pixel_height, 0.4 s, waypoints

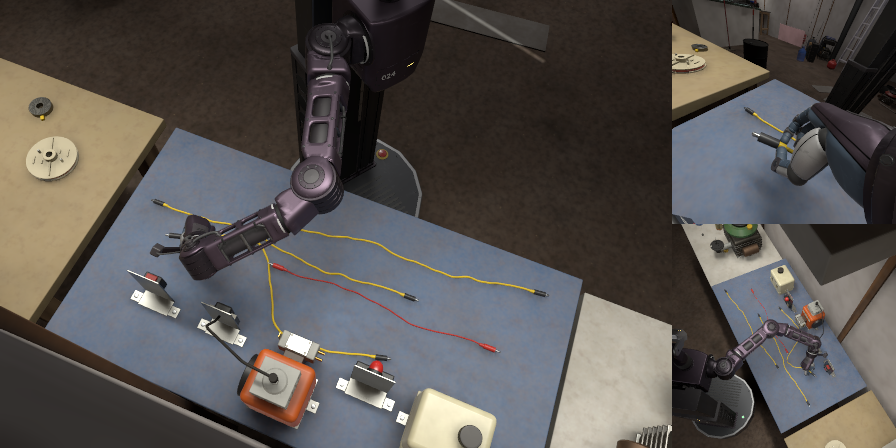R -316 1108 472, -46 88 7, 15 0 99, 0, tips 15 30 90, 16 46 91, 6 37 56, -8 35 49, -18 35 44. Base. Camera 1197, 2 91 42, 100 -2 0

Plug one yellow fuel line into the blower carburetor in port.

R184237089500500500500t500503499i500497498m500500501r500500500l500500500 B568586585
